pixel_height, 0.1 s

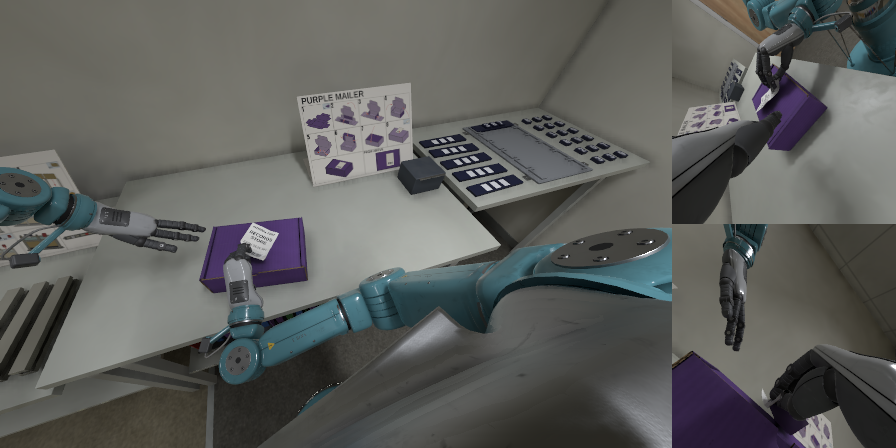R -214 454 285, -16 46 87, -8 -89 46, 0, tips 12 47 121, 23 47 123, 7 54 126. L -432 433 308, -24 94 25, -95 -16 -28, 27, tips 55 -104 74, 26 -139 102, 4 -153 102. Base. Head -33 50. Camera 558, 0 77 64, 100 0 0

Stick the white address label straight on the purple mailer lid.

R245255102500487500500t505519491i497492496m499484491 L153241125500500500501t501500501i501495494m500500500 B500500500
